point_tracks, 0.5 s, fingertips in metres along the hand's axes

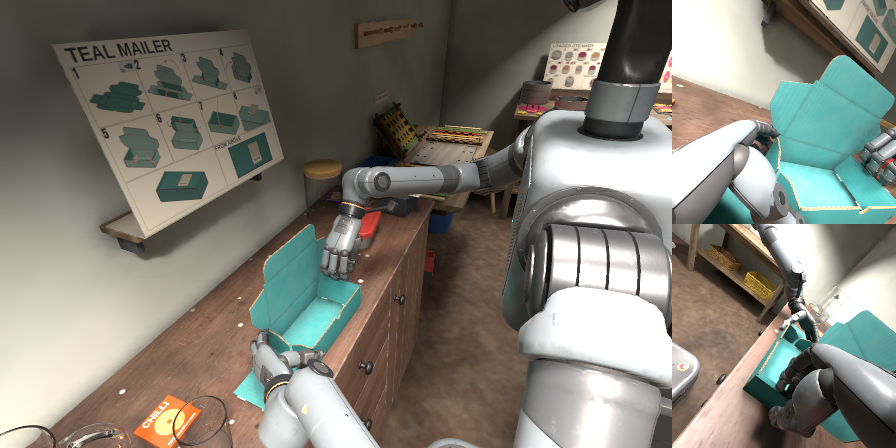R 25 118 906, 2 88 48, -49 43 -76, 21, tips 17 26 124, 25 62 123, 6 65 122, -14 68 121. L -87 246 760, 39 -6 92, 91 20 -37, 96, tips 15 13 121, 30 -114 119, 6 -113 122, -18 -111 119. Base. Camera 626, -4 -87 -49
0: (344.9, 228.7, 0.848)
1: (348.9, 266.8, 0.921)
2: (341.0, 275.7, 0.890)
3 thumb: (0.017, 0.026, 0.124)
4 index: (0.025, 0.062, 0.123)
5 middle: (0.006, 0.065, 0.122)
6 ring: (-0.014, 0.068, 0.121)
10: (258.9, 367.2, 0.650)
11: (317.7, 351.9, 0.739)
12: (268.8, 333.9, 0.782)
13 thumb: (0.015, 0.013, 0.121)
14 index: (0.030, -0.114, 0.119)
15 middle: (0.006, -0.113, 0.122)
16 ring: (-0.018, -0.111, 0.119)
base: (0.000, 0.000, 0.000)

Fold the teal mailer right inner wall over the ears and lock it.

0: (344.7, 235.6, 0.858)
1: (350.7, 271.1, 0.937)
2: (340.6, 283.0, 0.897)
4 index: (0.026, 0.078, 0.126)
5 middle: (0.006, 0.073, 0.127)
6 ring: (-0.014, 0.067, 0.121)
10: (258.8, 366.9, 0.652)
11: (317.1, 352.0, 0.741)
12: (269.0, 333.7, 0.783)
13 thumb: (0.012, -0.009, 0.124)
14 index: (0.029, -0.094, 0.125)
15 middle: (0.007, -0.103, 0.123)
16 ring: (-0.017, -0.108, 0.120)
